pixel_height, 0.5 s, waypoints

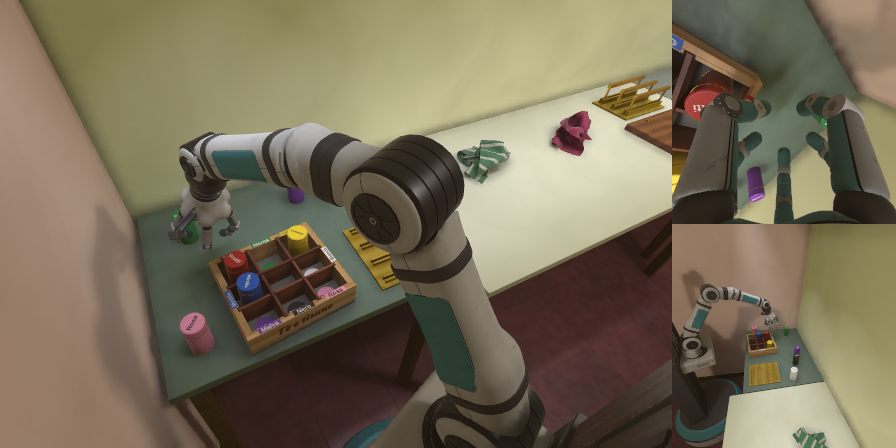R -288 627 605, -27 94 23, -20 -29 94, 60, tips 0 -38 146, 36 -12 146, 22 31 146, -22 31 147, -36 -12 146. Base. Camera 786, 1 71 70, 100 -1 0

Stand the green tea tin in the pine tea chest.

R178201149502502501501t500499500i501500500m500500500r500500500l500500500 B500500500
